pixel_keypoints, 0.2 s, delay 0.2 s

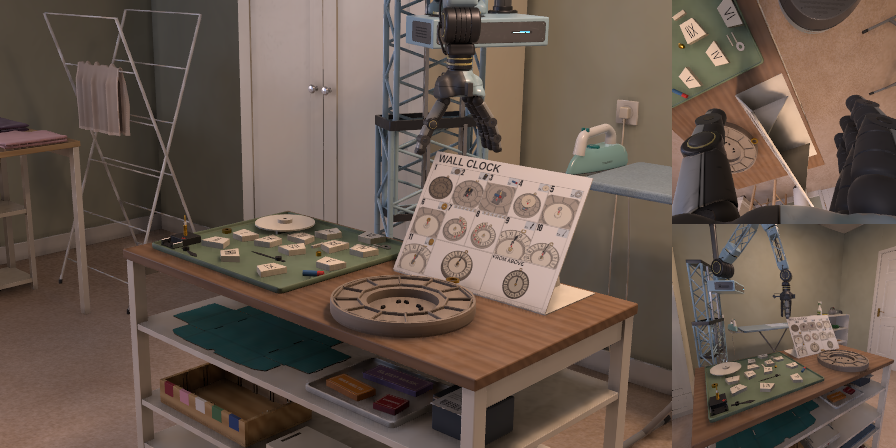R 287 -191 2338, 0 97 26, 96 -8 28, 152, tips 0 -92 176, 30 90 178, 0 90 178, -30 90 178. Base. Camera 708, 0 -97 -26

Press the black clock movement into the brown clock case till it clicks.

R621304500585382500652376500 B500500607
